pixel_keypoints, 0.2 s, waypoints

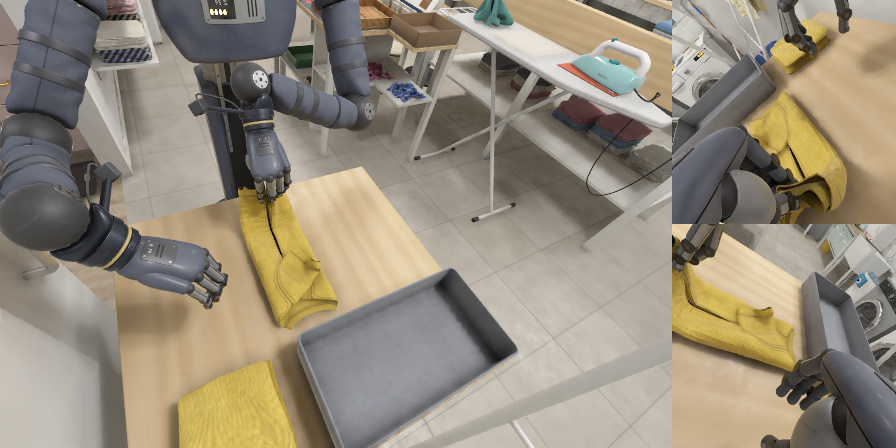R -236 101 510, -12 62 77, 99 -2 17, 40, tips 15 19 124, 21 74 125, 4 74 125, -13 75 121, -28 77 109. L -157 -61 665, -11 64 76, -37 -74 56, 0, tips 15 -37 125, 21 -52 126, 2 -50 126, -13 -47 121, -28 -49 109. Base. Camera 1389, 12 -62 -77

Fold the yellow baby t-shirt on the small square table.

R337527500337590500379587501t500500501i500500500m500500500r500500500l500500500 L426393451430456461432466461t506455475i497526487m503514492r500500500l500500500 B500500500
